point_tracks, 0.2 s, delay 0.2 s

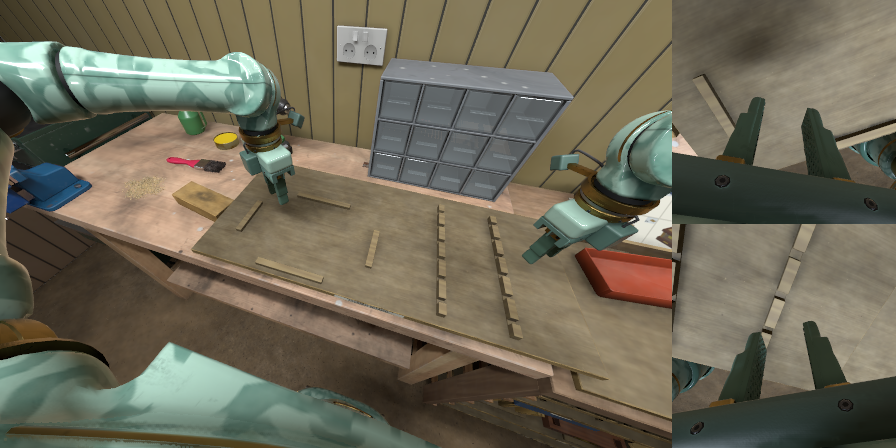R 367 51 400, 3 63 77, 95 -25 17, 34. L -128 -68 495, 1 64 77, 63 60 -50, 34. Base. Head 17 50. Camera 524, 0 -64 -77
0: (600.0, 204.7, 0.307)
1: (528.5, 255.7, 0.396)
2: (552.7, 247.5, 0.405)
10: (263.3, 142.4, 0.403)
11: (283.3, 198.8, 0.481)
12: (271.2, 186.0, 0.509)
base: (0.000, 0.000, 0.000)
head: (0.298, 0.872)

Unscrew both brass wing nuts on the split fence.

0: (600.9, 204.9, 0.307)
1: (529.1, 255.8, 0.396)
2: (553.2, 247.6, 0.405)
10: (263.8, 142.2, 0.402)
11: (283.6, 198.6, 0.481)
12: (271.5, 185.8, 0.508)
base: (0.000, -0.038, -0.001)
